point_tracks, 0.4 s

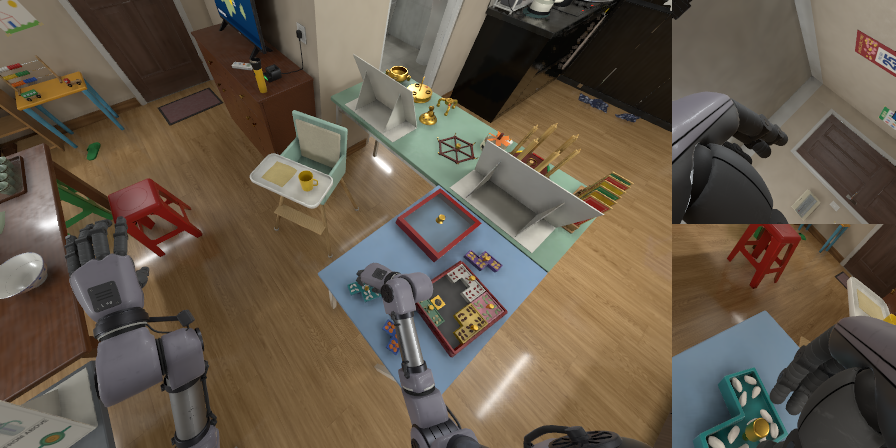R 114 217 785, 1 48 88, -81 -51 28, 29, tips 15 25 125, 22 69 125, 5 69 125, -11 41 66, -27 37 59. L -409 49 445, -51 -42 75, 5 86 51, 96, tips 15 12 123, 26 -105 124, 5 -106 125, -16 -106 122, -40 -102 103. Base. Camera 863, 0 -48 -88
0: (372.3, 275.7, 0.680)
1: (373.6, 289.1, 0.778)
2: (361.6, 280.8, 0.792)
3: (0.015, 0.025, 0.125)
4: (0.022, 0.069, 0.125)
5: (0.005, 0.069, 0.125)
6: (-0.011, 0.041, 0.066)
7: (-0.027, 0.037, 0.059)
10: (115.1, 285.8, 0.354)
11: (143.3, 269.9, 0.474)
12: (112.5, 222.8, 0.415)
13: (0.015, 0.012, 0.123)
14: (0.026, -0.105, 0.124)
15: (0.005, -0.106, 0.125)
16: (-0.016, -0.106, 0.122)
17: (-0.040, -0.102, 0.103)
base: (0.000, 0.000, 0.000)

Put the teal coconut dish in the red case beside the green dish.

0: (371.8, 275.7, 0.683)
1: (373.0, 289.1, 0.781)
2: (361.0, 281.1, 0.795)
4: (0.023, 0.069, 0.125)
5: (0.005, 0.070, 0.126)
6: (-0.012, 0.041, 0.066)
7: (-0.027, 0.038, 0.059)
10: (115.3, 285.8, 0.354)
11: (143.6, 270.1, 0.474)
12: (113.0, 223.0, 0.416)
